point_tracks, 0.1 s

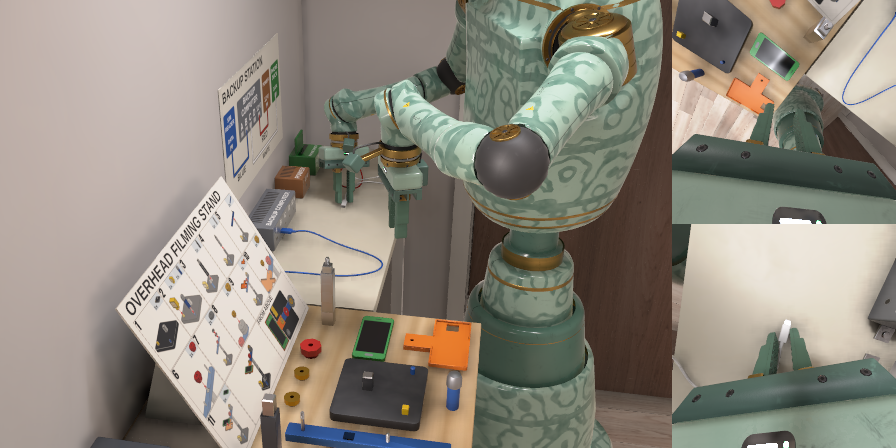R 19 -63 1881, 0 98 20, -94 7 -33, 18. L 105 3 1351, 1 88 47, -19 -46 87, 28. Base. Camera 846, -1 -88 -47
0: (343.0, 145.8, 1.857)
1: (350.7, 196.0, 1.888)
2: (335.6, 197.0, 1.875)
10: (398.8, 159.7, 1.294)
11: (393.3, 218.2, 1.372)
12: (400.6, 231.4, 1.330)
base: (0.000, 0.000, 0.000)

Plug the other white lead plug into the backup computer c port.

0: (341.7, 146.5, 1.856)
1: (350.1, 196.4, 1.888)
2: (335.7, 197.7, 1.876)
10: (398.9, 159.7, 1.294)
11: (393.4, 218.2, 1.372)
12: (400.7, 231.4, 1.330)
